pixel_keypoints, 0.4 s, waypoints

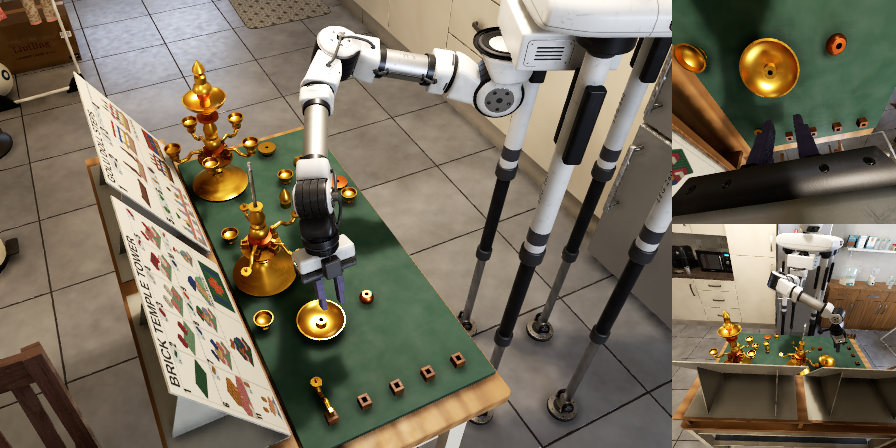R -8 147 1157, 14 86 49, 90 -32 30, 27. Base. Camera 1058, -1 -71 -71

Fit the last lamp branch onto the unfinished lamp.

R478662429478746431500732432 B500500500
